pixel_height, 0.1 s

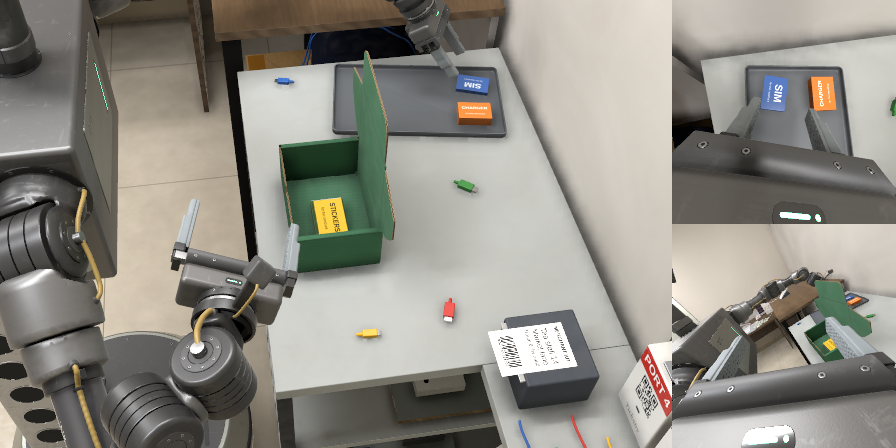R -102 749 606, 6 7 100, 96 27 -8, 110. L 248 1043 1269, 59 79 -17, -27 -1 -96, 63. Base. Camera 1120, 1 78 63, 100 -1 0

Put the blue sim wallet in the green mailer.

R242223372 L465057074500492499500 B500500500
